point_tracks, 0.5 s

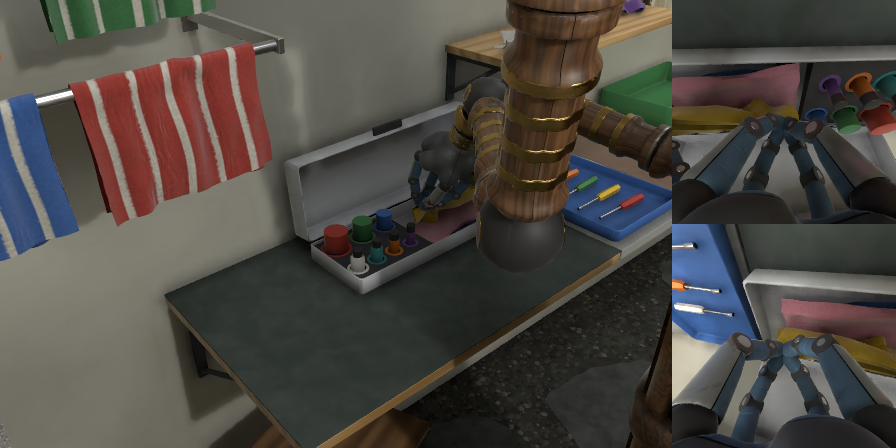R 343 -115 1459, -2 49 87, -99 -12 4, 1, tips 0 -12 174, 10 -2 172, 1 9 172, -11 1 173. L 191 -51 1357, -28 61 74, -17 73 -66, 0, tips 0 8 180, 11 1 181, -1 -11 181, -10 0 180. Base. Camera 1541, -5 -85 -52
0: (498.5, 141.0, 1.355)
1: (490.4, 173.0, 1.459)
2: (481.0, 172.0, 1.460)
3: (0.000, -0.012, 0.174)
4: (0.010, -0.002, 0.172)
5: (0.001, 0.009, 0.172)
6: (-0.011, 0.001, 0.173)
10: (448.2, 160.6, 1.268)
11: (424.5, 202.5, 1.351)
12: (425.3, 195.8, 1.364)
13: (0.000, 0.008, 0.180)
14: (0.011, 0.001, 0.181)
15: (-0.001, -0.011, 0.181)
16: (-0.010, 0.000, 0.180)
base: (0.000, 0.000, 0.000)

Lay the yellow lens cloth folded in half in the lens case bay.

0: (507.4, 150.6, 1.344)
1: (498.3, 182.1, 1.448)
2: (489.4, 181.1, 1.449)
3: (0.000, -0.003, 0.168)
4: (-0.003, 0.000, 0.163)
5: (0.000, -0.005, 0.162)
6: (0.007, 0.000, 0.162)
10: (455.9, 171.3, 1.261)
11: (431.7, 212.8, 1.344)
12: (432.4, 206.0, 1.357)
13: (0.000, -0.016, 0.165)
14: (-0.022, 0.000, 0.156)
15: (0.000, 0.023, 0.157)
16: (0.023, 0.000, 0.157)
